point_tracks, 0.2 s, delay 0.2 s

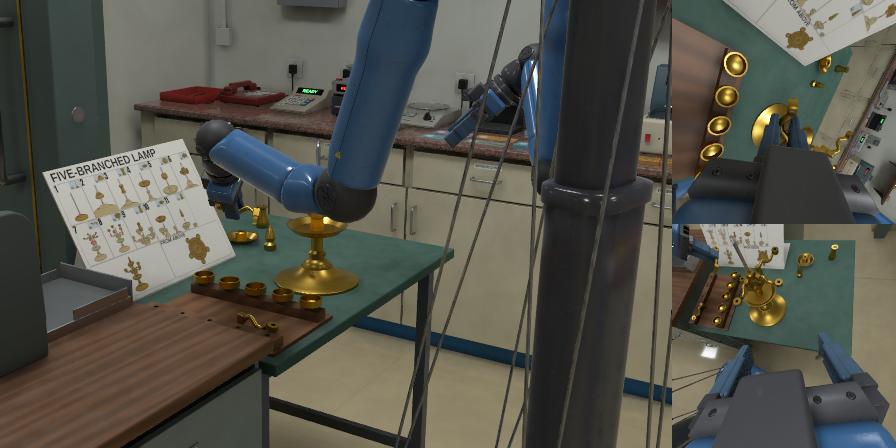R 249 -188 1883, -70 63 33, 20 -27 94, 94. L -204 -30 1787, 4 53 85, 23 -83 51, 16. Base. Camera 673, 2 -96 -28
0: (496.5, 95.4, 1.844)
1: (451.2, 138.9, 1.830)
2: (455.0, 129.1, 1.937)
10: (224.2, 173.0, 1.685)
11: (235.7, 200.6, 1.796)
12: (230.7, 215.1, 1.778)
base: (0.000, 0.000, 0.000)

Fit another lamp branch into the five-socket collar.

0: (496.7, 95.4, 1.844)
1: (451.3, 138.8, 1.830)
2: (455.1, 129.1, 1.937)
10: (256.9, 170.3, 1.711)
11: (262.3, 175.7, 1.831)
12: (260.8, 185.3, 1.829)
